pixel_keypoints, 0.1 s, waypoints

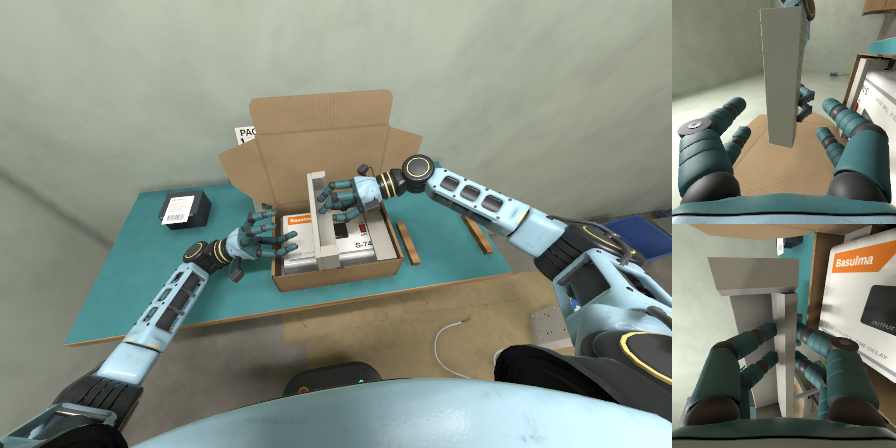R -24 -39 539, -93 32 19, 34 52 79, 10, tips 19 -13 130, 19 13 130, -19 13 130, -19 -13 130. L -125 17 519, 93 -32 -19, 33 52 78, 79, tips 19 48 131, 19 -48 131, -19 -47 131, -19 47 131. Base. Head -9 53. Camera 641, 0 -60 -80

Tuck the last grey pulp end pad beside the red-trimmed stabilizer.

R537449501488471508490477494t500515492i500479490m500481491r500521490 L404521465461518489443483483t500500500i500500499m500500500r500500500 B500501500 E499500
